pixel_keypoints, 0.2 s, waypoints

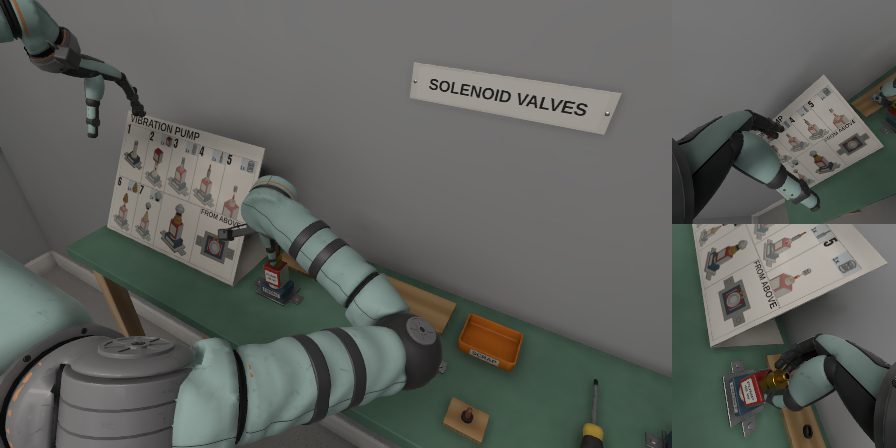R -123 60 797, -1 81 58, -10 -58 81, 29, tips 13 19 105, 20 60 106, 5 60 105. L -356 -169 656, -1 82 58, -34 54 -77, 81, tips 13 10 103, 18 -89 104, 3 -90 105. Base. Camera 617, 1 -81 -58

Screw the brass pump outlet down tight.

R432467499442552505434534493t500499500i500499500m500499500 L257226500257361500304330500 B500500500
